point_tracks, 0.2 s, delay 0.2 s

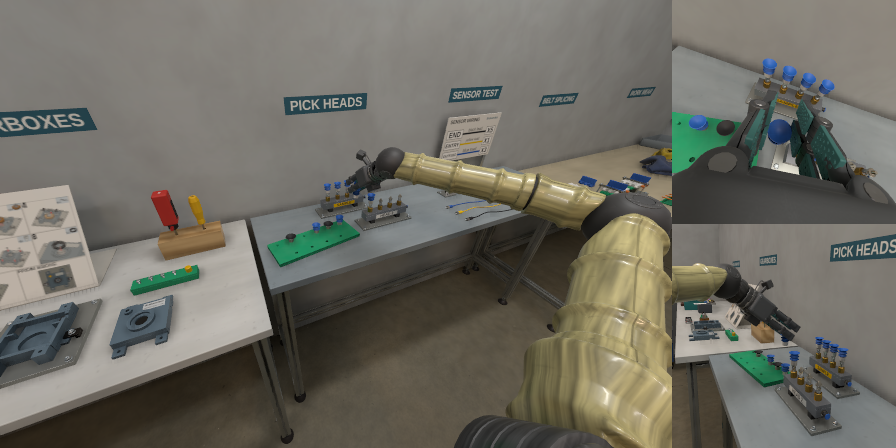R 70 -143 911, -36 11 93, 89 -25 38, 28. Camera 1424, 0 -84 -55
0: (370.6, 174.0, 0.800)
1: (348.6, 184.8, 0.902)
2: (360.0, 182.3, 0.920)

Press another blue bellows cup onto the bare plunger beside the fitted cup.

0: (393.2, 168.2, 0.823)
1: (373.3, 178.5, 0.932)
2: (377.9, 177.6, 0.939)
